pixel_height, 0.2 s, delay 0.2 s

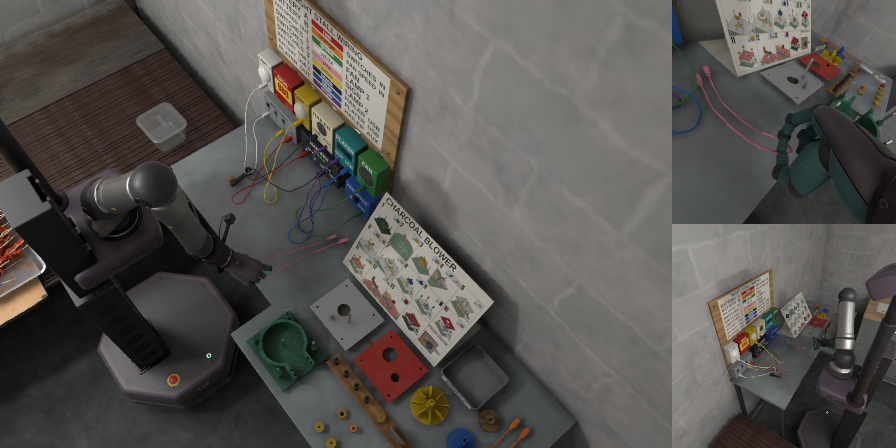R -202 1566 739, 20 95 25, 87 -6 -48, 0, tips 19 36 106, 22 48 108, 7 45 63, -10 42 57, -22 42 52. Base. Camera 1634, 1 87 50, 100 -1 0

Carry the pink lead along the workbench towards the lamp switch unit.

R261264132522508486501t499504498i498496497m500500499r500500500l501500499 B500500500
